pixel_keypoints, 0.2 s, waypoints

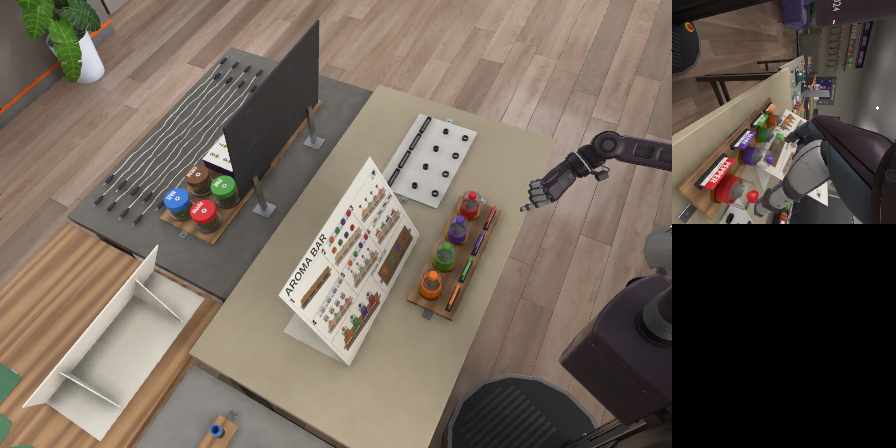R 481 -70 1232, -57 16 81, -47 74 -48, 54, tips 12 -6 104, 12 84 105, 5 37 62, -8 34 56, -18 33 50. Base. Camera 1201, -8 -54 -83

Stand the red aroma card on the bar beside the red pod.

done
